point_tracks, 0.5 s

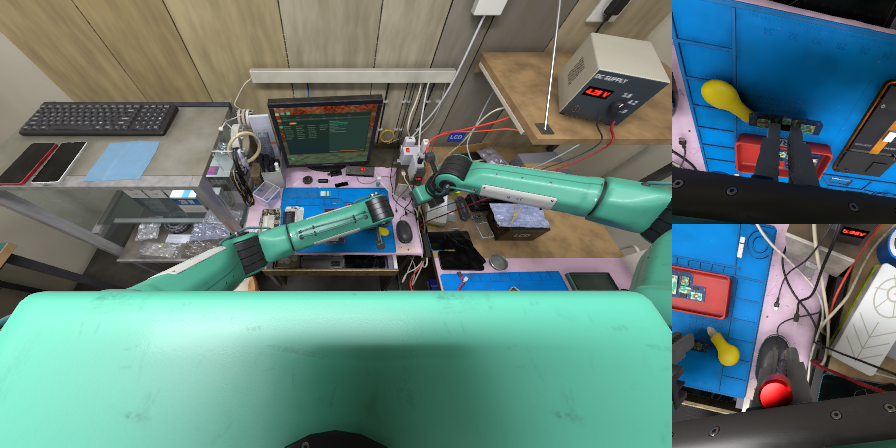R 275 -70 762, -10 27 96, 93 -32 18, 6. L 116 2 829, -1 19 98, -100 0 -1, 9. Base. Head 0 60. Camera 765, 0 -50 -87
0: (434.3, 187.5, 0.647)
1: (412.6, 203.6, 0.759)
2: (419.2, 201.3, 0.764)
10: (371.9, 216.6, 0.711)
11: (362.4, 223.6, 0.829)
12: (370.2, 223.6, 0.829)
base: (0.000, 0.000, 0.000)
head: (-0.001, 1.049)

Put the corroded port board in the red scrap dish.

0: (434.3, 187.5, 0.647)
1: (413.4, 203.3, 0.760)
2: (418.5, 201.5, 0.764)
10: (373.6, 199.8, 0.741)
11: (363.8, 209.0, 0.858)
12: (372.1, 208.9, 0.859)
